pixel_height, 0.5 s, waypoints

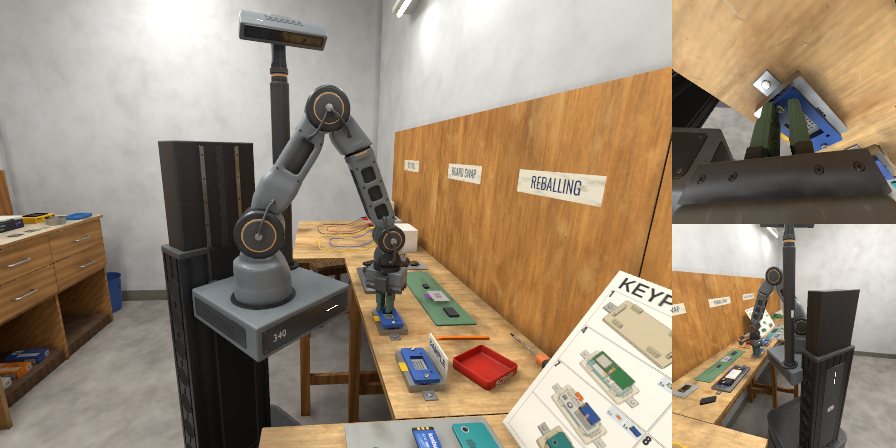R 136 396 783, 1 100 0, 88 0 -47, 13. Base. Camera 434, 0 22 98, 100 -1 0

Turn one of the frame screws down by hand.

R381304038500501499499 B500500500
